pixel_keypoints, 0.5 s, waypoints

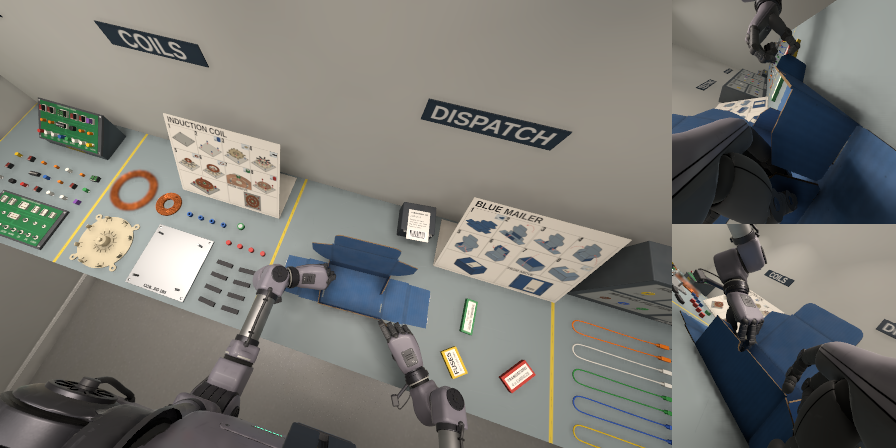R 159 327 805, -17 -27 95, -37 -87 -32, 29, tips 16 16 108, 24 76 109, 5 44 74, -11 40 66, -27 38 59. L -35 174 890, 34 -11 93, -93 -20 31, 0, tips 15 -42 123, 21 -53 125, 5 -55 124, -12 -43 56, -28 -40 51. Base. Camera 1788, 0 -36 -93

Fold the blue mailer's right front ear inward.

R563696509551663509545642506t500500500i501500500m500499500r500500500l500500499 L474590506486573505492575505t507473487i499517492m500516491r500501500l500501501 B500500500
